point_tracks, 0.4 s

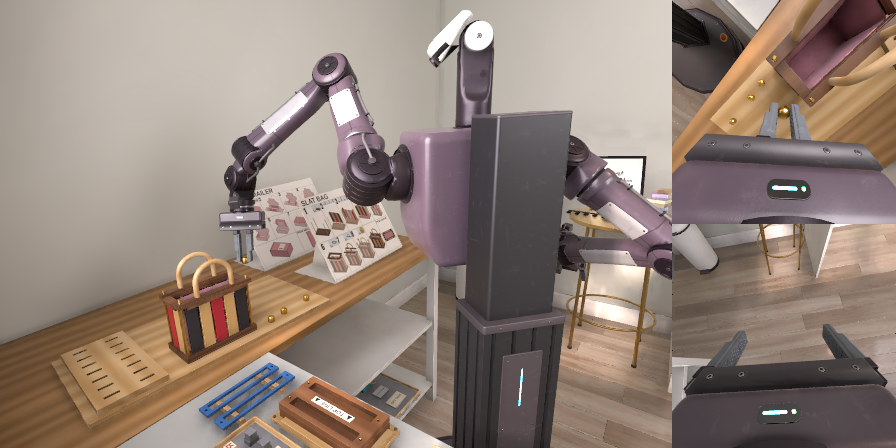R 741 158 1291, 52 54 66, 71 15 -69, 110. L -242 88 1047, 4 100 4, -100 4 6, 17. Base. Camera 542, -6 -96 -27
0: (556.3, 253.3, 1.211)
1: (540.5, 266.7, 1.335)
2: (584.5, 276.2, 1.246)
10: (241.3, 211.0, 1.042)
11: (236.9, 256.5, 1.048)
12: (250.6, 255.9, 1.046)
base: (0.000, 0.000, 0.000)

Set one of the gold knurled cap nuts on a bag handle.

0: (555.8, 253.1, 1.211)
1: (540.1, 266.5, 1.335)
2: (584.1, 276.0, 1.246)
10: (224.9, 211.2, 1.034)
11: (223.2, 256.9, 1.039)
12: (230.6, 256.7, 1.037)
